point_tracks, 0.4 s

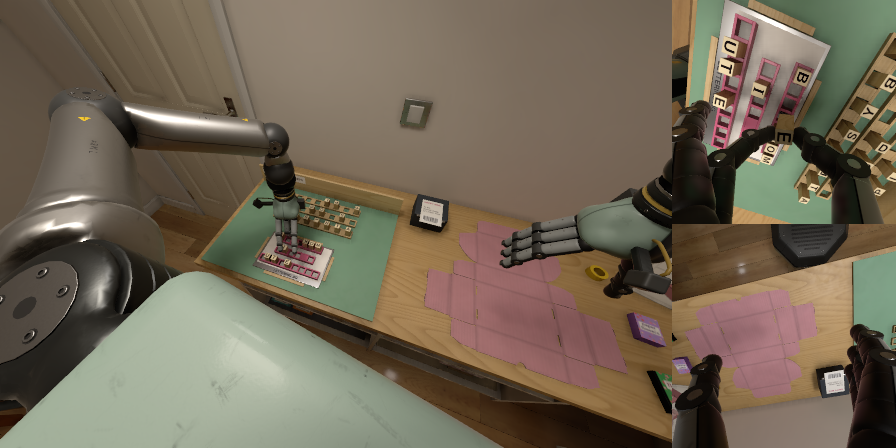R 367 74 367, 0 61 79, -88 -37 28, 126, tips 0 -75 145, 23 74 147, 0 74 147, -23 74 147. L -145 15 742, 0 65 76, 5 -75 65, 13, tips 0 17 145, 23 -79 145, 0 -14 146, -23 -89 140. Base. Head 28 53. Camera 713, 0 -60 -80
0: (637.4, 224.1, 0.272)
1: (614.0, 288.6, 0.347)
2: (509.6, 250.1, 0.388)
3: (0.000, -0.075, 0.145)
4: (0.023, 0.074, 0.147)
5: (0.000, 0.074, 0.147)
6: (-0.023, 0.074, 0.147)
10: (285.4, 201.1, 0.652)
11: (292.1, 223.7, 0.753)
12: (290.4, 231.4, 0.731)
13: (0.000, 0.017, 0.145)
14: (0.023, -0.079, 0.145)
15: (0.000, -0.014, 0.146)
16: (-0.023, -0.089, 0.140)
base: (0.000, 0.000, 0.000)
head: (0.488, 0.919)

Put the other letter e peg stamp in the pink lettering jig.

0: (637.9, 224.2, 0.272)
1: (614.2, 288.6, 0.347)
2: (510.0, 250.1, 0.388)
10: (288.6, 218.2, 0.626)
11: (295.0, 240.7, 0.724)
12: (292.2, 245.5, 0.711)
13: (0.000, 0.009, 0.142)
15: (0.000, -0.002, 0.142)
